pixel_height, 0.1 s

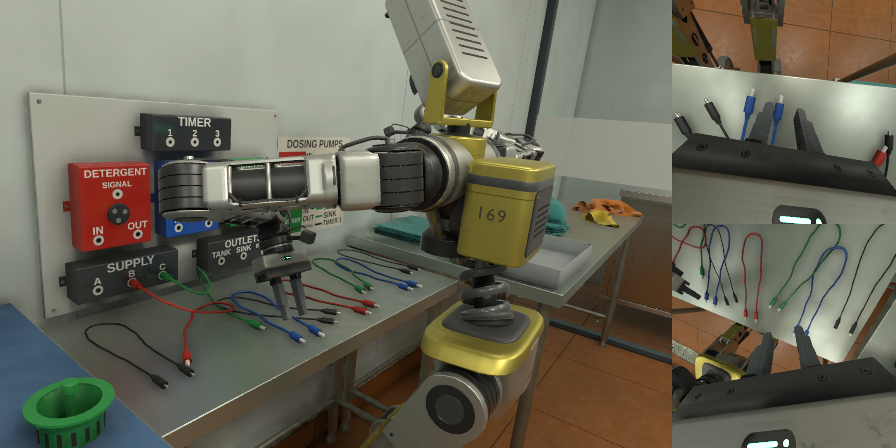R 187 181 1256, -30 93 -21, 16 26 95, 30. L -52 397 863, 34 86 -37, -73 0 -69, 30. Base. Camera 460, 2 24 97, 100 -8 0

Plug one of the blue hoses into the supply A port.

R398184279 L293313059501500500500 B500500500
